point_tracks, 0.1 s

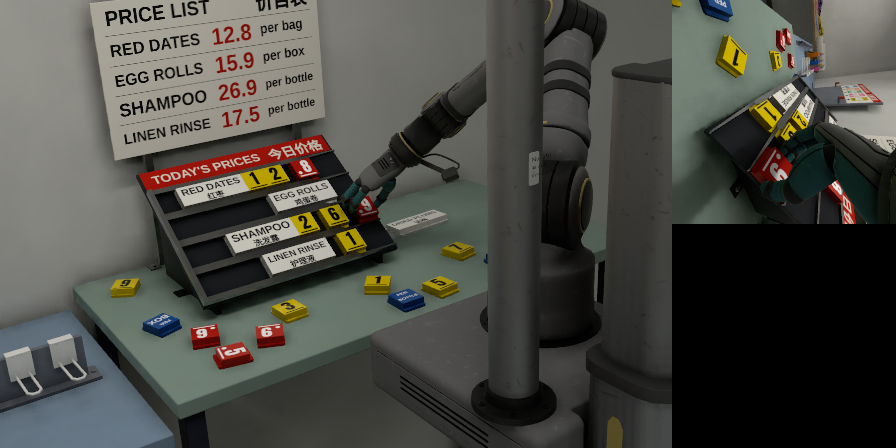R 50 -31 1493, -25 62 75, -85 24 -48, 35, tips 14 15 104, 17 62 105, 4 62 105. Base. Camera 574, -7 -94 -34
0: (383.3, 159.9, 1.404)
1: (376.2, 202.0, 1.507)
2: (350.4, 209.1, 1.480)
3: (0.014, 0.015, 0.104)
4: (0.017, 0.062, 0.105)
5: (0.004, 0.062, 0.105)
base: (0.000, 0.000, 0.000)

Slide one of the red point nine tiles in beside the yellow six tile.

0: (370.1, 164.5, 1.392)
1: (360.9, 208.1, 1.490)
2: (341.7, 213.5, 1.471)
3: (0.015, 0.030, 0.101)
4: (0.018, 0.052, 0.103)
5: (0.004, 0.057, 0.104)
